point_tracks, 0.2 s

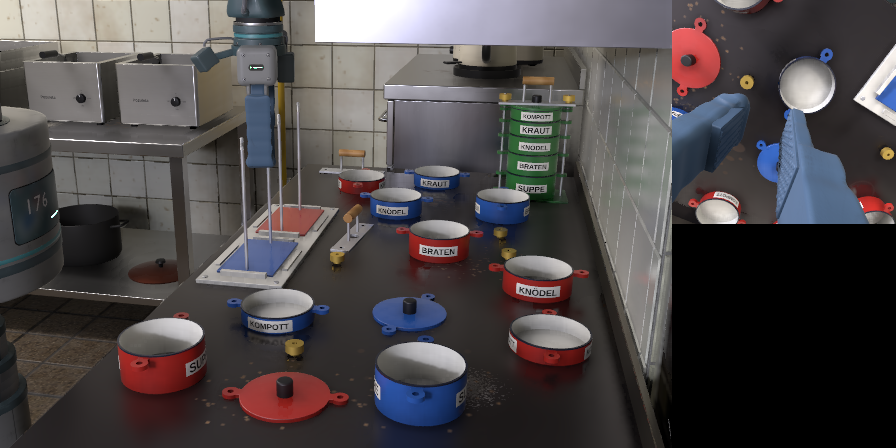R -98 -91 1044, 0 95 32, -3 -32 95, 27. Base. Camera 505, 0 -95 -32
0: (258.4, 64.1, 1.006)
1: (260.5, 159.3, 1.022)
2: (262.5, 151.1, 1.067)
base: (0.000, 0.000, 0.000)

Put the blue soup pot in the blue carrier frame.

0: (259.4, 63.6, 1.010)
1: (261.4, 158.6, 1.025)
2: (263.4, 150.5, 1.069)
base: (-0.004, -0.010, 0.000)
